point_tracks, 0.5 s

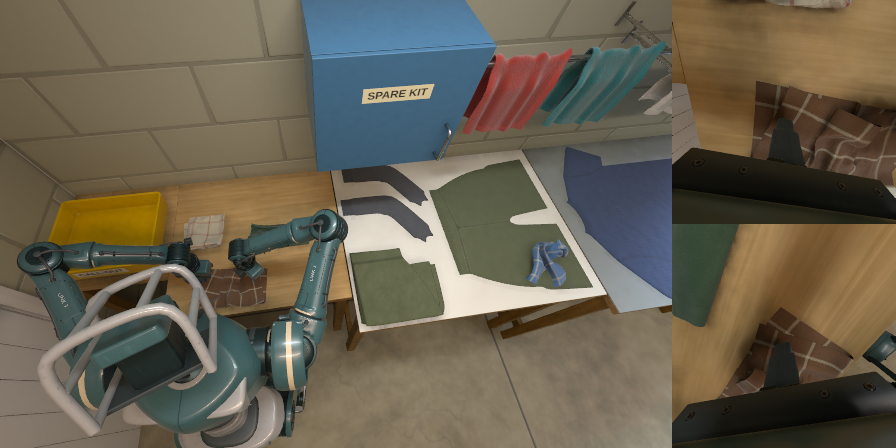R -297 183 1090, -3 49 87, 76 57 -30, 0. L -475 195 1078, -3 49 87, 100 0 4, 0. Base. Camera 1080, 2 -49 -87
0: (245.1, 261.1, 0.985)
1: (250.9, 271.9, 1.093)
2: (254.7, 275.4, 1.087)
10: (189.2, 265.2, 0.973)
11: (205.0, 277.5, 1.078)
12: (199.3, 277.5, 1.078)
base: (0.000, 0.000, 0.000)

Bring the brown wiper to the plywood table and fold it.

0: (245.6, 262.8, 1.004)
1: (251.3, 273.1, 1.112)
2: (255.0, 276.5, 1.106)
10: (192.1, 266.4, 0.992)
11: (207.5, 278.3, 1.097)
12: (201.8, 278.3, 1.097)
